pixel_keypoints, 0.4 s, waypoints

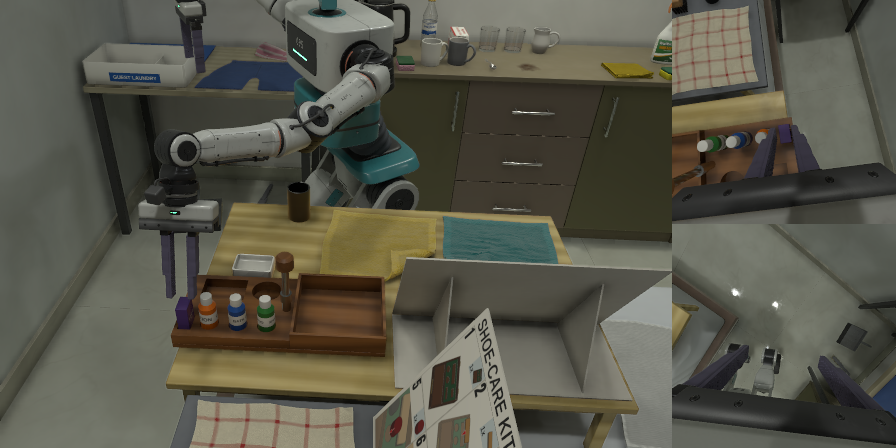R -402 -465 1649, -2 83 56, -42 -52 75, 128. L -281 121 1052, -4 97 25, -100 -5 3, 27. Base. Camera 809, 2 -83 -56

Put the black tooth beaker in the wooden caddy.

R354191500 L356456505336548512380552508 B500500500
